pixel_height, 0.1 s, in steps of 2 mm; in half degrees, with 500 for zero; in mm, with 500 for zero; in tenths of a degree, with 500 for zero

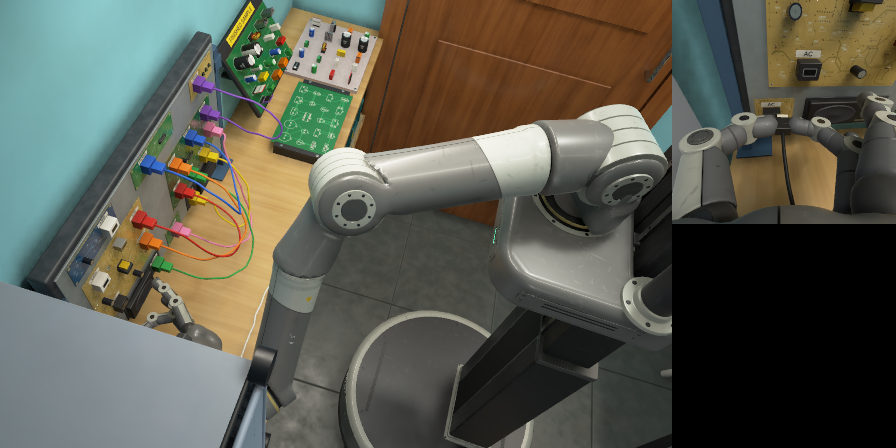R -258 1010 402, -90 19 38, 39 0 92, 11, tips 0 -19 157, 30 97 175, 0 15 160, -30 97 175. Base. Camera 1946, 10 83 56, 99 -11 0

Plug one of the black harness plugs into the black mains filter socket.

R133341462500497500489t500521487i500498501m500468478r500499500 B500500500
